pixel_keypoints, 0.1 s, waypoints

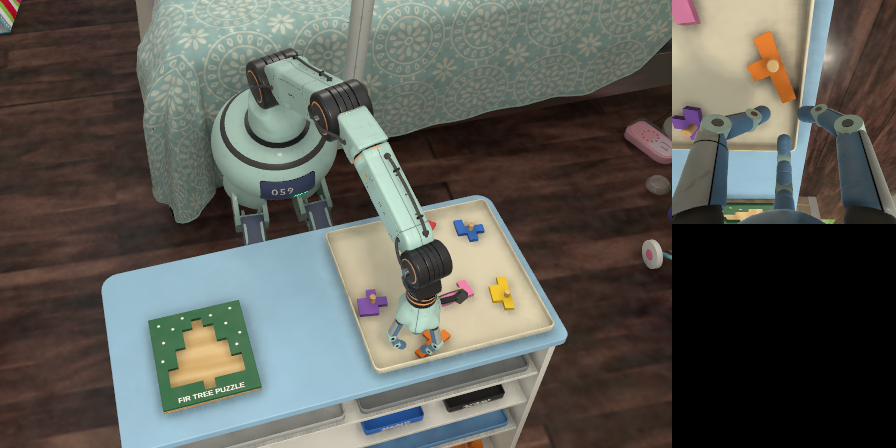R 162 239 1637, -1 66 75, -21 73 -65, 36, tips 0 -26 147, 22 13 146, -22 13 146. Base. Camera 1453, 1 -66 -75

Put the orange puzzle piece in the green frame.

R583616499581653498577683500t500500500i500500500m500500500 B499500500
